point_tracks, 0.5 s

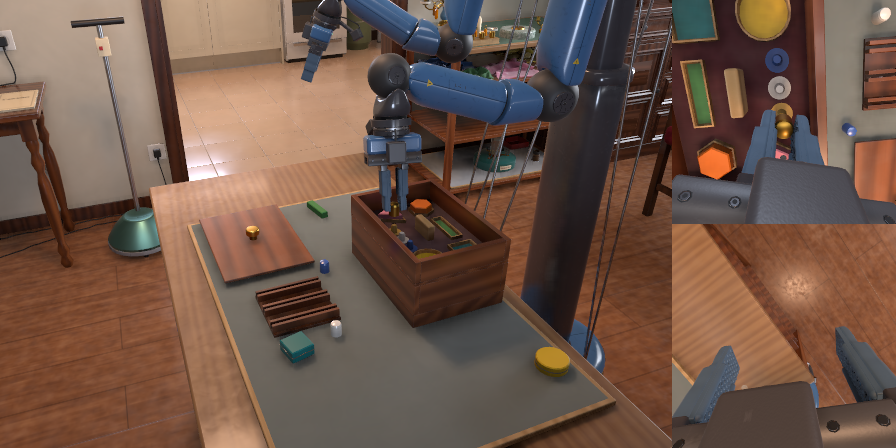R -68 -402 1542, -31 81 50, 9 -50 86, 94. L 105 -37 1061, 6 97 23, -99 8 -9, 18. Base. Camera 1436, -2 -87 -50
0: (323.1, 25.1, 1.482)
1: (306.2, 75.9, 1.493)
2: (312.0, 64.0, 1.591)
10: (390.6, 135.3, 1.033)
11: (382.8, 203.0, 1.059)
12: (403.3, 201.4, 1.063)
base: (0.000, 0.000, 0.000)

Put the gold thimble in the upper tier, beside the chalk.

0: (323.2, 25.1, 1.482)
1: (306.2, 75.9, 1.493)
2: (312.0, 64.0, 1.591)
10: (390.5, 151.5, 1.048)
11: (384.0, 217.8, 1.074)
12: (401.6, 216.4, 1.077)
